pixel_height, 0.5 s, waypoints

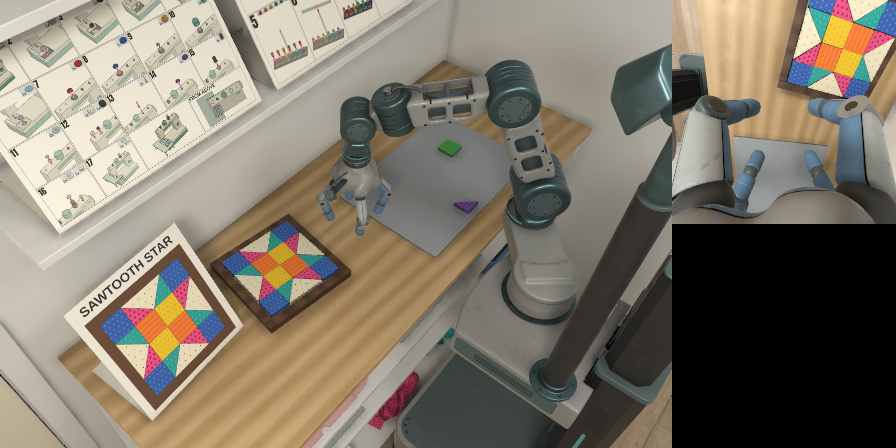R 36 1034 925, -1 100 0, -19 0 98, 89, tips 0 -54 157, 54 0 157, 0 54 157, -54 0 158. Base. Camera 1229, 0 76 65, 100 1 0

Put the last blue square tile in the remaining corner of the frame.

R354208200500500499501t500500500i500500501m500500500r500500500 B500500500
